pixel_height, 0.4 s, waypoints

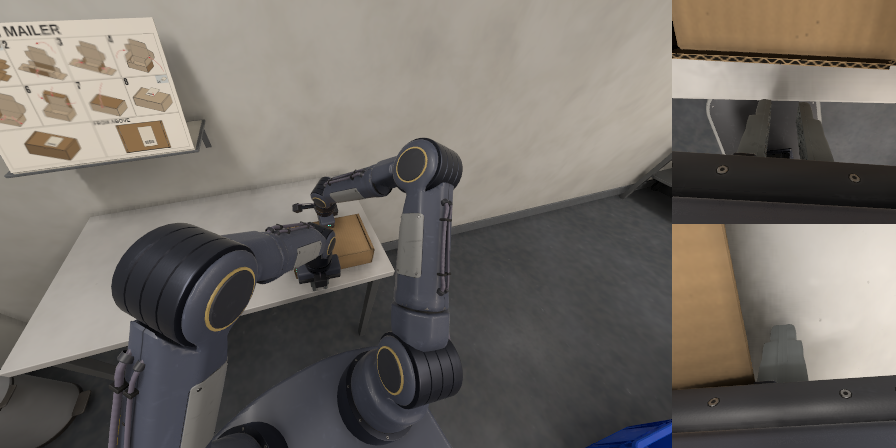R -48 639 584, -8 94 34, -25 -35 90, 0. L -48 633 327, -2 100 2, 98 1 21, 22. Base. Camera 666, 0 74 67, 100 0 0

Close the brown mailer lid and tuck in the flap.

R322218041497502499504 L305285050511529510500 B500500500
